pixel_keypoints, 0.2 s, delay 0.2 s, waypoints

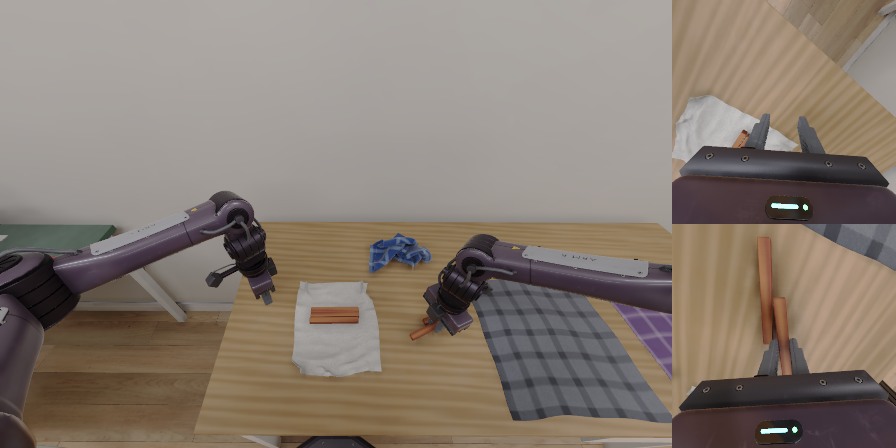R 267 269 676, 0 70 71, 39 65 -65, 15. L -191 185 675, 0 70 71, -51 -61 61, 40. Base. Head 0 45. Camera 1533, 0 -70 -71

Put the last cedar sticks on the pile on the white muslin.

R631602540612628531618642539 L418562500425589500432615500 B500500500 E500500
